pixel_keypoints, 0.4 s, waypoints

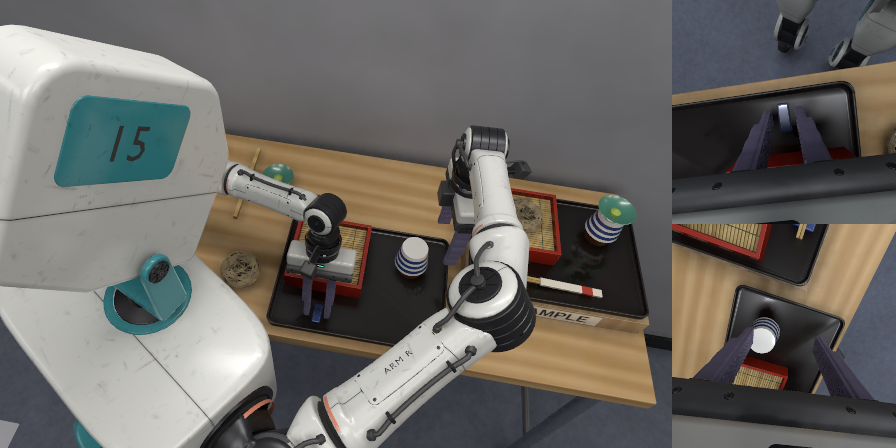R 219 29 1027, -4 58 82, 0 82 -58, 86. L -40 180 1108, -8 77 64, -98 -16 7, 32. Base. Camera 1866, 4 -58 -82

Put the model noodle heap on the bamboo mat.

R625464500607488500613555500 L461524470435581476481596470 B500500500
